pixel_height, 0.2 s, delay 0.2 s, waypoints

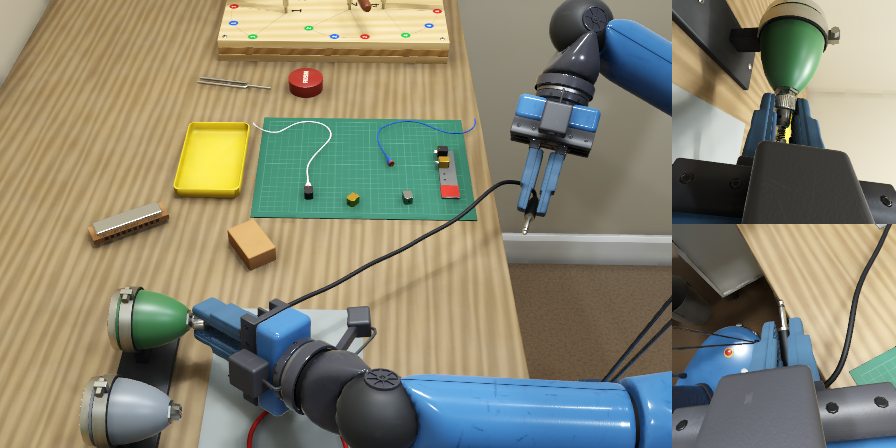R 238 627 679, -27 64 -71, -93 0 36, 11. L -129 636 506, -75 21 62, 2 -94 33, 18. Base. Camera 709, 0 70 72, 100 0 0

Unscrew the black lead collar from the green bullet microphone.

R533201081499502500489 L211318071515500498509 B500500500
